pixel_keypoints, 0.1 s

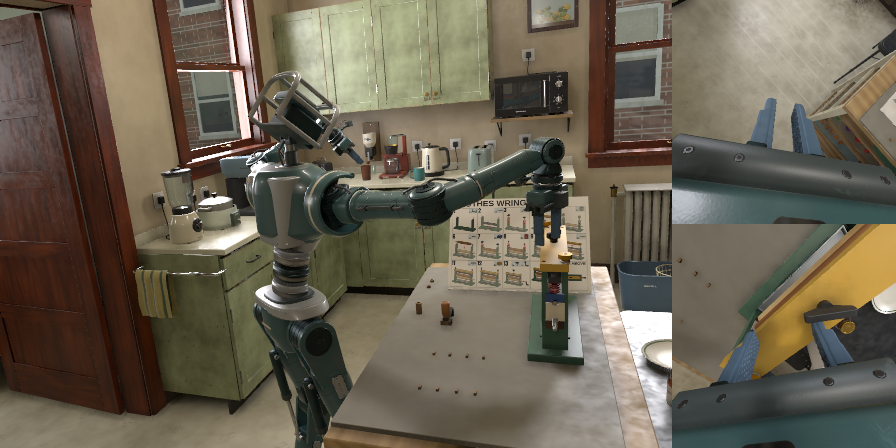R 512 31 1300, 11 97 24, 77 -23 60, 63. L 96 -260 2215, 69 63 35, 29 20 -93, 20. Base. Camera 655, -10 -97 -23

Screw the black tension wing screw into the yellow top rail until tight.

R703445506697523505710512507 L502375500 B500500500
